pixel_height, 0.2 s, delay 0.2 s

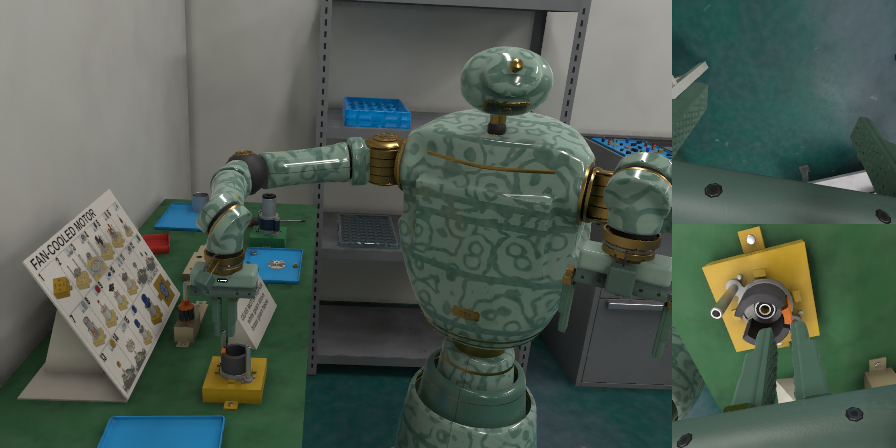R -174 550 964, -1 100 1, -100 -1 -1, 13. L 396 402 734, 0 100 0, 87 0 -50, 110. Base. Camera 672, 2 33 94, 100 -5 0

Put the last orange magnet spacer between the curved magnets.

R224321134500500499500 L608333269 B500500500
